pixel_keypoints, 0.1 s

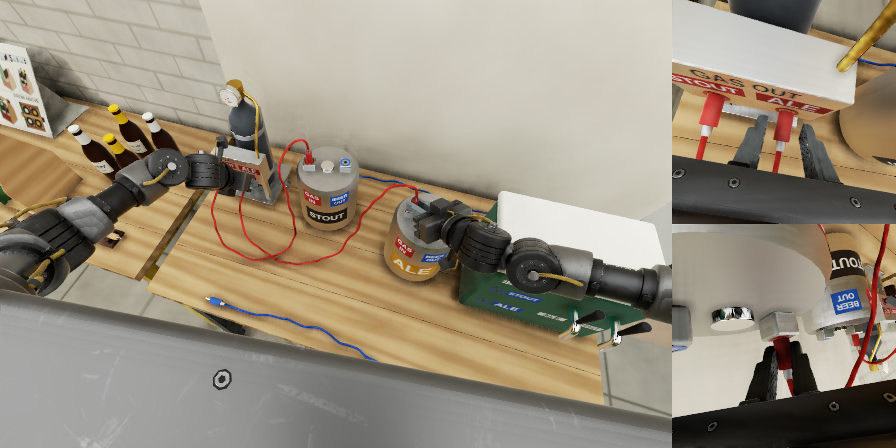R 187 -45 721, -36 -41 84, -91 35 -22, 15. L -254 -121 884, 19 -3 98, 95 25 -18, 36. Base. Camera 1600, 0 -51 -86

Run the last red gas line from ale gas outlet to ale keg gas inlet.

R610507518580473515573478519 L388429502420439502402433502 B500500500
